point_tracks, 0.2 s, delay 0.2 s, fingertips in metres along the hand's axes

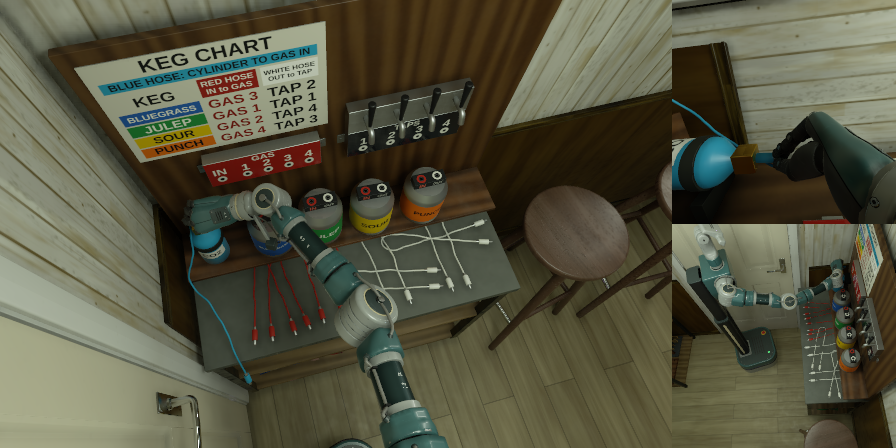R -337 -18 1094, -64 -13 76, -73 42 -54, 0, tips 14 35 125, 23 45 124, 7 50 126, -10 41 61, -21 40 55. Base. Camera 2057, 0 -42 -91
0: (216.0, 222.2, 1.003)
1: (197.4, 213.9, 1.099)
2: (189.9, 217.3, 1.088)
3 thumb: (0.014, 0.035, 0.125)
4 index: (0.023, 0.045, 0.124)
5 middle: (0.007, 0.050, 0.126)
6 ring: (-0.010, 0.041, 0.061)
7 little: (-0.021, 0.040, 0.055)
base: (0.000, 0.000, 0.000)

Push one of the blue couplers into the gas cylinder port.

0: (218.3, 224.6, 1.002)
1: (203.9, 214.3, 1.104)
2: (187.7, 221.7, 1.081)
3 thumb: (0.015, 0.027, 0.124)
4 index: (0.024, 0.065, 0.126)
5 middle: (0.007, 0.068, 0.125)
6 ring: (-0.010, 0.040, 0.065)
7 little: (-0.021, 0.040, 0.057)
